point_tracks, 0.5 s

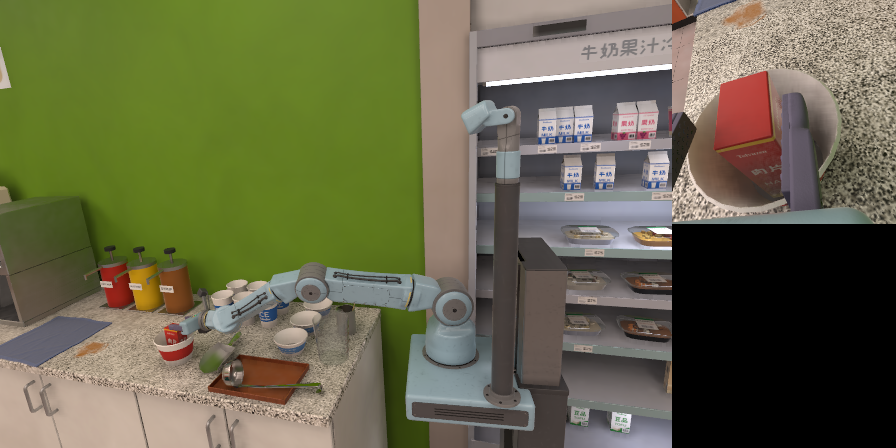R -515 331 1417, -86 11 50, 47 -20 86, 57. Base. Camera 777, -8 -96 -25
0: (210.8, 318.8, 1.357)
1: (177.3, 323.1, 1.384)
2: (194.8, 314.2, 1.451)
base: (0.000, 0.000, 0.000)

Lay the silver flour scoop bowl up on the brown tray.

0: (217.1, 309.0, 1.320)
1: (188.8, 311.1, 1.376)
2: (210.1, 308.8, 1.430)
